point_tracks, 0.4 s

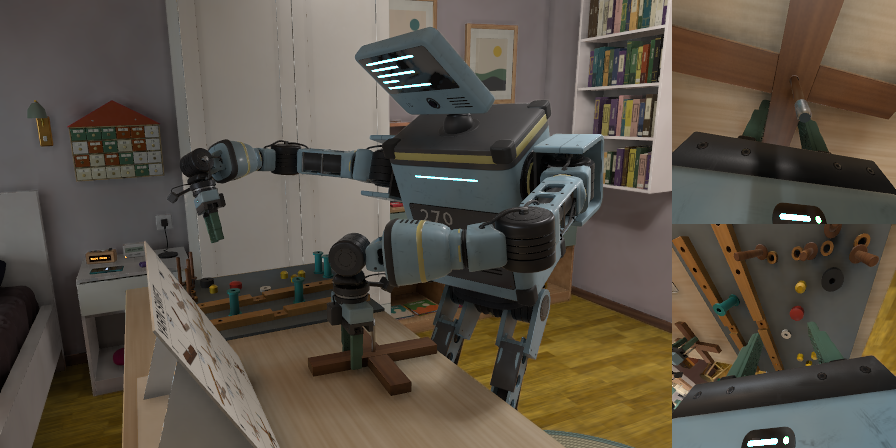R -324 35 1359, 26 96 -2, -41 13 90, 64. L 31 260 977, 2 98 21, 31 20 -93, 40. Base. Camera 482, -3 -98 -22
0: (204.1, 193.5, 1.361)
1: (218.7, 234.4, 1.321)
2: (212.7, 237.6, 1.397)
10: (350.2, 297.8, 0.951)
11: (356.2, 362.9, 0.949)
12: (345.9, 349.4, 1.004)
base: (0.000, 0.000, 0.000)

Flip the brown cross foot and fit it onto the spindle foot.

0: (200.2, 184.7, 1.359)
1: (210.5, 228.6, 1.332)
2: (206.3, 227.4, 1.409)
10: (349.9, 298.2, 0.951)
11: (355.5, 362.2, 0.953)
12: (346.8, 350.7, 1.000)
